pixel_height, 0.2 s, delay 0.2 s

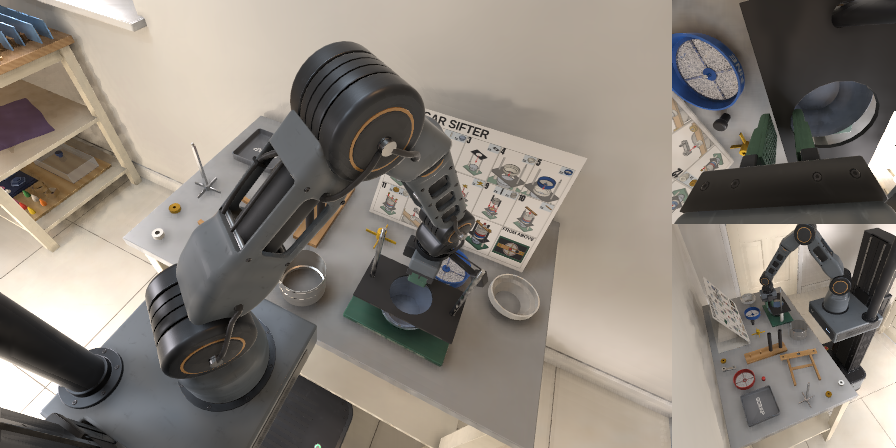R 212 640 380, 0 100 0, -47 0 -88, 23. Base. Camera 741, 4 78 62, 100 -5 0

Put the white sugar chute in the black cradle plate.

R420272105500499500504 B500500500
